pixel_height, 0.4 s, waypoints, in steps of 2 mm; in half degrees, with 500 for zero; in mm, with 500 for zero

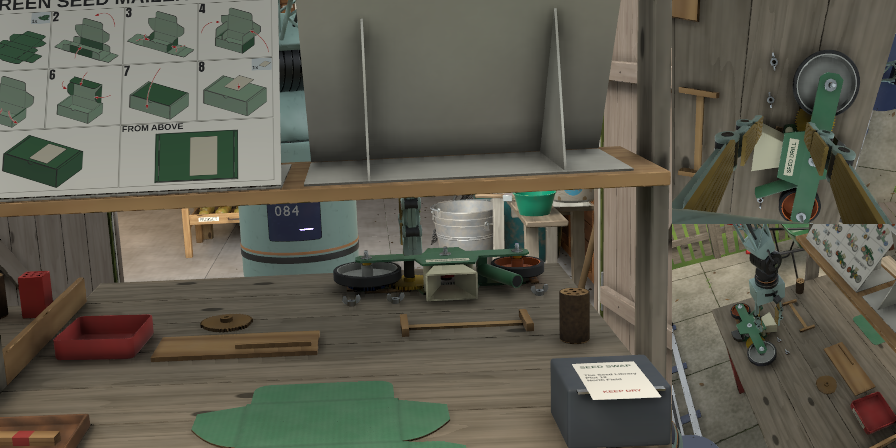R 114 399 1755, 1 100 1, 0 -1 100, 70. Camera 1363, -1 21 98, 100 5 0

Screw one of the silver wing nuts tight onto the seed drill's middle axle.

R394264460499499501462
